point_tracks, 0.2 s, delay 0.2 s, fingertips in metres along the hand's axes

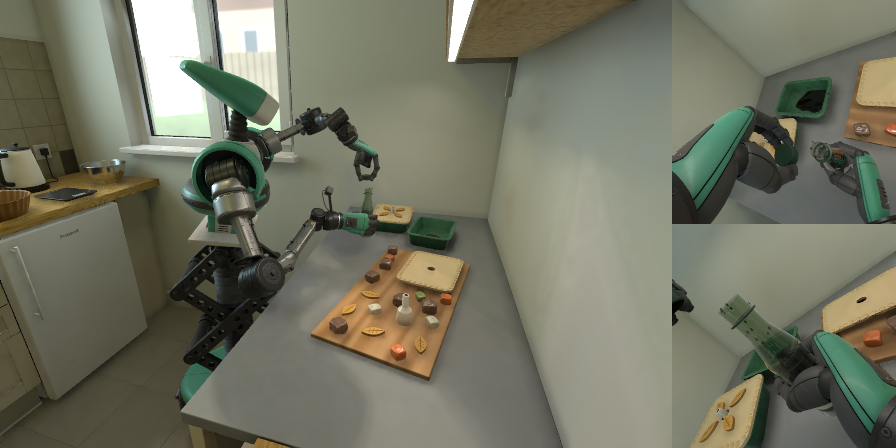R 136 -25 1242, 60 -8 80, 79 19 -58, 0, tips 15 42 121, 19 52 123, 4 48 122, -12 50 122, -28 62 109. L 106 -165 1195, 0 93 37, -96 10 -27, 22, tips 14 -27 124, 24 -64 125, 6 -64 125, -10 -42 56, -22 -42 51. Base. Camera 540, 0 -93 -36
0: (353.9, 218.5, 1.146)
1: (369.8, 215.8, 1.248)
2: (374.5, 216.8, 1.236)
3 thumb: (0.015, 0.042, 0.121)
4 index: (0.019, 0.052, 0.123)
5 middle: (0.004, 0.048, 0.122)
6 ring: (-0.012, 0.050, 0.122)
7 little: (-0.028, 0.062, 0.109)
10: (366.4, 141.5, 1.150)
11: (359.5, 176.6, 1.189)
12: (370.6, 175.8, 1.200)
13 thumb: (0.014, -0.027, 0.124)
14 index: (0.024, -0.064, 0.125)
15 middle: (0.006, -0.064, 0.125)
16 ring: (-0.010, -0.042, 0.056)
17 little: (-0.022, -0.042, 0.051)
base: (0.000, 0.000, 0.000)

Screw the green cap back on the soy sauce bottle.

0: (348.3, 219.0, 1.153)
1: (365.1, 215.0, 1.252)
2: (369.7, 216.1, 1.241)
3 thumb: (0.018, 0.064, 0.110)
4 index: (0.020, 0.041, 0.118)
5 middle: (0.005, 0.046, 0.121)
7 little: (-0.027, 0.061, 0.109)
10: (363.6, 148.9, 1.127)
11: (358.8, 184.3, 1.167)
12: (366.0, 183.8, 1.174)
13 thumb: (0.018, -0.058, 0.112)
14 index: (0.020, -0.045, 0.117)
15 middle: (0.006, -0.053, 0.120)
17 little: (-0.021, -0.042, 0.051)
